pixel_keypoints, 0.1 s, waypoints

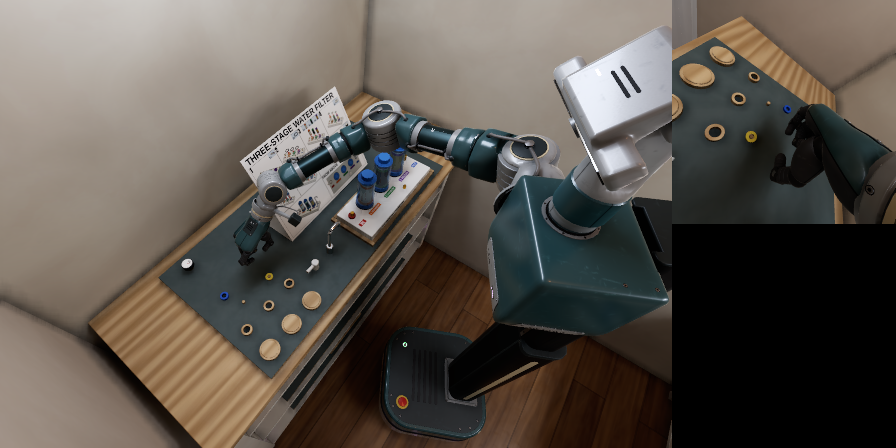R -220 91 995, 1 56 83, -67 62 -41, 19, tips 17 23 107, 17 71 108, 6 44 74, -10 40 66, -22 39 60. Base. Camera 954, 0 -57 -82

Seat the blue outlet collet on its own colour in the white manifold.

R388545469406572468392580476t500500500i500500500m500500500r500500500l500500500 B500500500
